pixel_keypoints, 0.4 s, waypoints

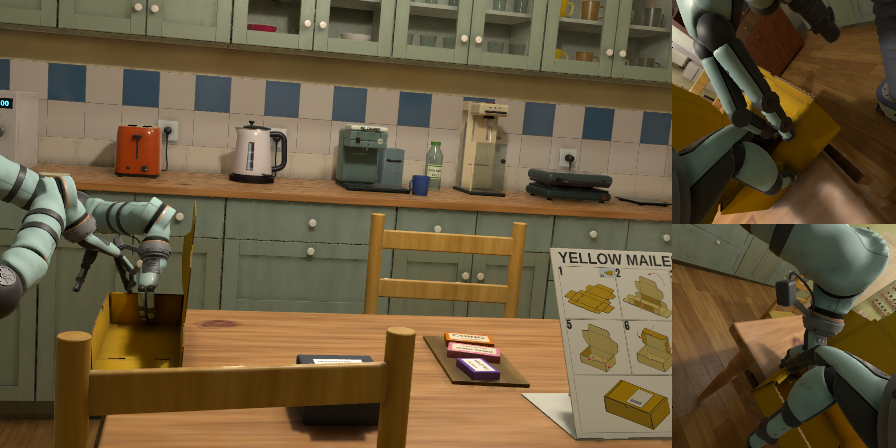R -459 124 1586, -9 99 13, 89 2 46, 81, tips 12 -11 103, 18 89 104, 4 89 105. L -378 184 1616, -3 97 24, -15 -24 96, 4, tips 10 -30 104, 19 -46 103, 4 -46 103. Base. Camera 460, 8 -99 -14

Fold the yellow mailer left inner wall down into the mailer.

R274514503243601502291605500t500500499i500500500m501486503 L312552501313633502312642499t501503500i502498500m500499500
